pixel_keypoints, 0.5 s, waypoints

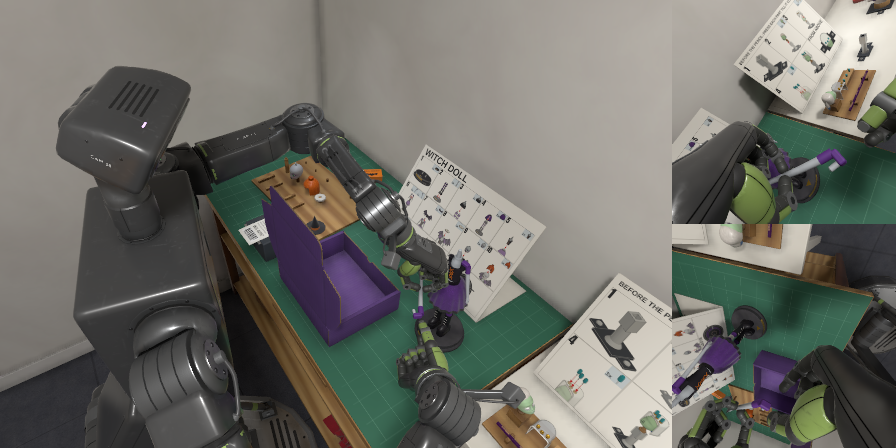R 158 204 800, -6 -65 76, 3 76 65, 14, tips 15 26 125, 15 67 126, 7 44 74, -10 40 66, -21 39 59. L 175 137 891, -2 76 65, -100 -4 1, 0, tips 18 -35 106, 19 -53 108, 7 -44 64, -10 -42 57, -22 -41 52. Base. Camera 954, -1 -74 -68

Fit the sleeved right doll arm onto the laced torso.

R600731545585636537583648533t500499500i500500500m500500500r500500500l500500500 L593535500t500496498i501505497m500500500r500500500l501501501 B500500500
